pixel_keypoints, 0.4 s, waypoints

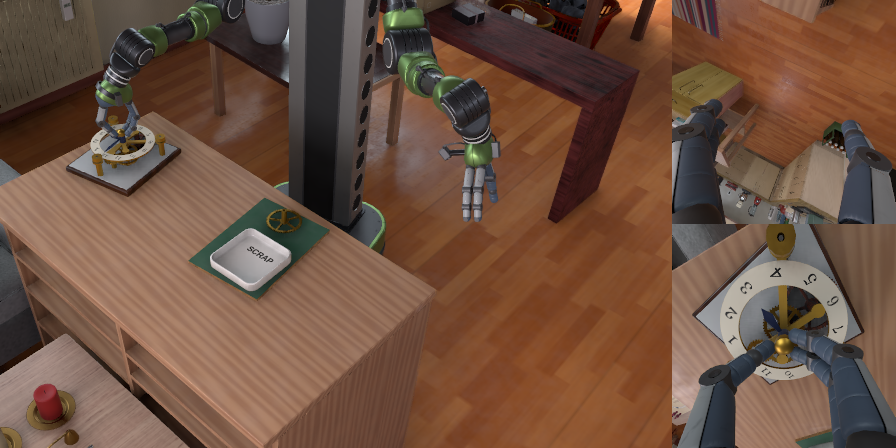R -566 -247 1989, -4 74 67, 86 -31 40, 15, tips 0 -18 145, 12 14 146, -12 14 147. L 309 -40 1585, 11 96 25, 47 -28 84, 126, tips 0 75 145, 12 -74 147, -12 -74 147. Base. Camera 2073, 4 -74 -67

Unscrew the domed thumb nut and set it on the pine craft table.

R279301501279356507292362494t500500500i500500500m500500500 L641387500655458500634485500 B500500500
